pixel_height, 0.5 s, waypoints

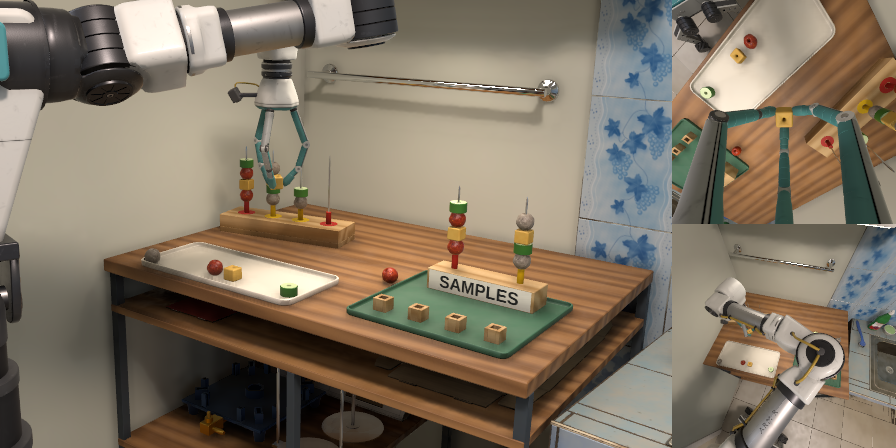R -111 333 1577, 0 100 0, 30 0 95, 24, tips 0 -19 199, 17 10 199, -14 9 198. Base. Camera 501, 1 26 97, 100 -2 0

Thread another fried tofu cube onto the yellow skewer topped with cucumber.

R285161195501452500485t500507498i491492496m505498499 B500500500
